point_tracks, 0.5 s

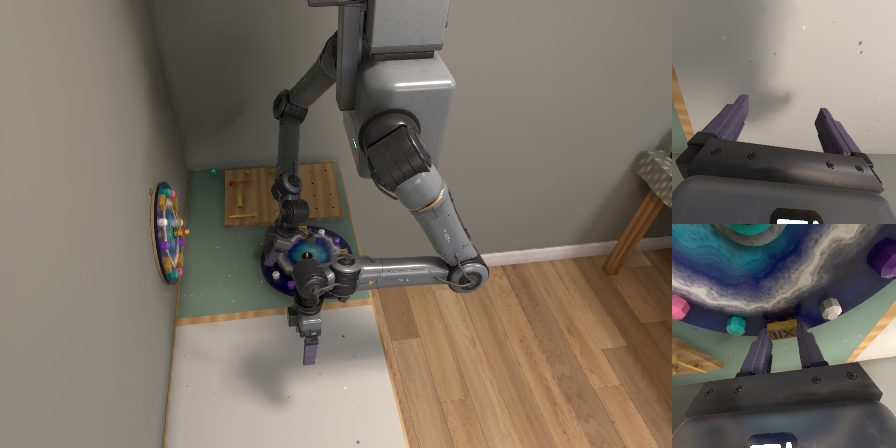R -212 104 1560, -44 67 59, 14 70 -69, 37. L -75 292 1203, -9 83 56, 23 56 -79, 94. Base. Camera 1233, 3 -70 -71
0: (282.4, 230.5, 1.489)
1: (267.6, 249.1, 1.580)
2: (268.5, 262.4, 1.541)
10: (307.0, 306.5, 1.136)
11: (308.6, 360.6, 1.158)
12: (300.3, 325.4, 1.248)
base: (0.000, 0.000, 0.000)

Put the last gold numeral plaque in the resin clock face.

0: (282.3, 231.7, 1.493)
1: (267.7, 251.4, 1.581)
2: (268.4, 262.4, 1.548)
10: (306.9, 306.5, 1.136)
11: (308.5, 360.6, 1.157)
12: (300.2, 325.3, 1.248)
